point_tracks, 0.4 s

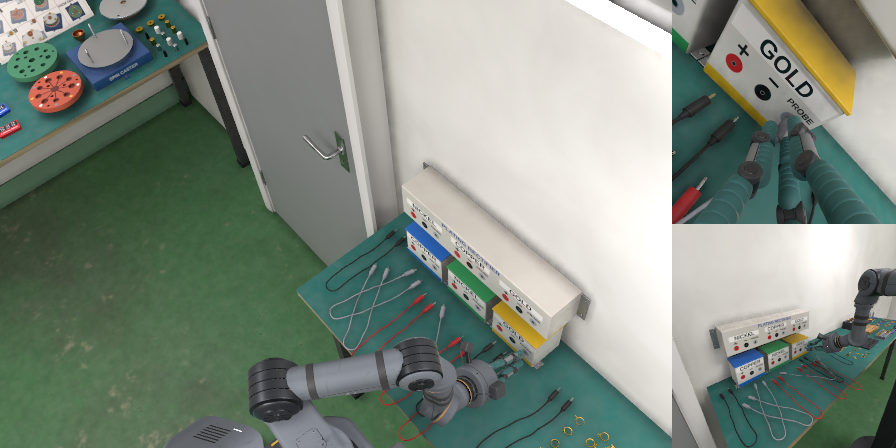R 449 336 1802, 73 -23 64, 26 -77 -58, 14. Base. Camera 2564, -14 -58 -80
0: (485.8, 375.2, 1.725)
1: (511.9, 361.9, 1.812)
2: (517.4, 352.9, 1.792)
base: (0.000, 0.000, 0.000)

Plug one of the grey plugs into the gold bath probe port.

0: (490.1, 372.1, 1.729)
1: (517.8, 356.3, 1.809)
2: (520.9, 351.0, 1.797)
